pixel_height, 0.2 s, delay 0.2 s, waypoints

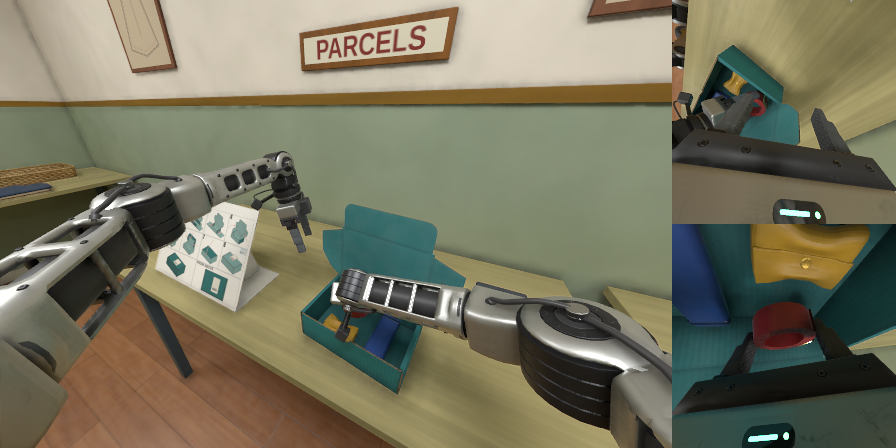R 56 468 449, 10 79 60, -99 0 17, 77. L -87 323 535, 25 97 -3, 6 2 100, 81. Base. Camera 527, 0 46 89, 100 0 0

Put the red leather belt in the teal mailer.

R354309026500500500485 L304238203500500500500 B500500500
